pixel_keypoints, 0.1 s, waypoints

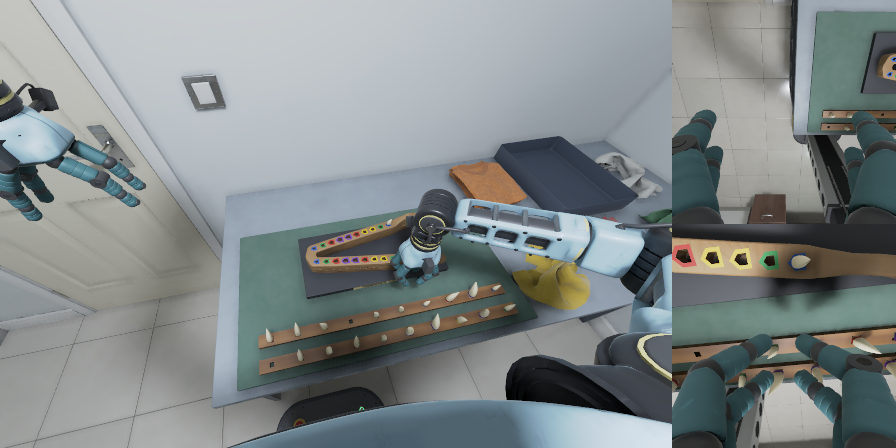R 186 126 628, 1 67 75, 99 -10 7, 19, tips 19 -17 131, 19 18 131, -19 17 131, -19 -17 131. L -381 -41 385, 0 62 79, 98 -16 13, 112, tips 19 66 131, 19 -66 131, -19 -66 131, -19 66 131. Base. Head -12 52. Camera 709, 0 -61 -79

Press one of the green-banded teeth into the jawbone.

R587543478573589476581579490t500500500i500500501m500501500r500500500 L172350502298450502204468502 B500500500 E499500
